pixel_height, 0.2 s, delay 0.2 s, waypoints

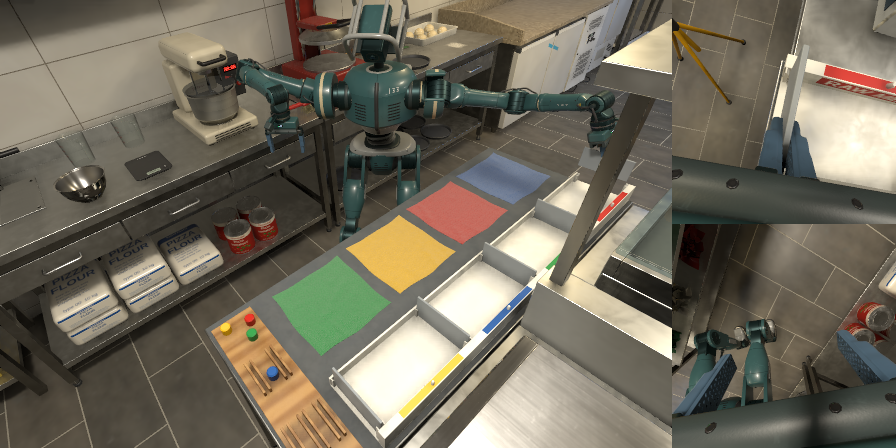R -247 692 1250, 0 100 0, -98 0 18, 110. L 865 758 1101, 27 91 -32, -77 0 -64, 5. Base. Camera 876, -6 65 75, 100 9 0

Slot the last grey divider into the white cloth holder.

R287148183 L606162115500500500495 B500499500
